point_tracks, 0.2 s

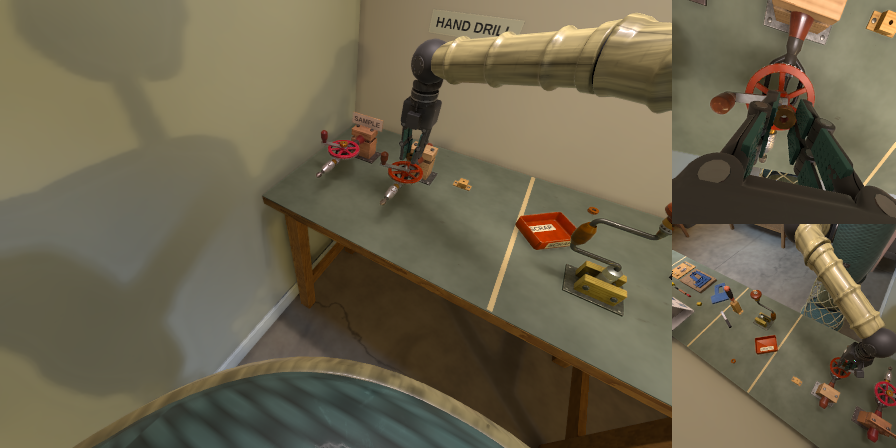R 212 -200 795, 0 68 73, 82 42 -40, 22. Base. Camera 1388, 0 -68 -73
0: (419.9, 109.9, 0.707)
1: (403.9, 149.3, 0.803)
2: (417.7, 154.0, 0.786)
base: (0.000, 0.000, 0.000)

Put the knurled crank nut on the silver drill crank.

0: (417.4, 112.5, 0.715)
1: (405.3, 152.4, 0.807)
2: (411.9, 154.7, 0.799)
